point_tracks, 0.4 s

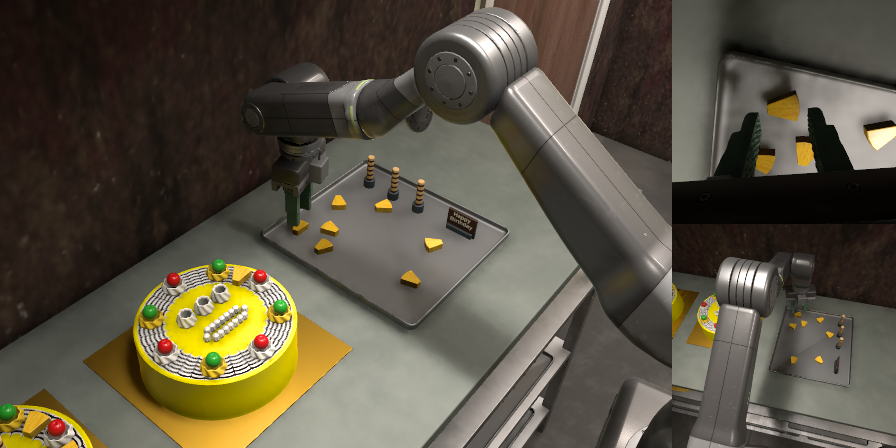R -62 -23 1217, -3 77 64, 38 -58 72, 37. Base. Camera 813, 3 -77 -64
0: (298.4, 149.9, 1.140)
1: (291.2, 219.2, 1.196)
2: (305.2, 199.9, 1.238)
base: (0.000, 0.000, 0.000)

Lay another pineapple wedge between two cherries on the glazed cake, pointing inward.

0: (297.7, 161.8, 1.154)
1: (290.3, 229.7, 1.210)
2: (304.8, 210.4, 1.251)
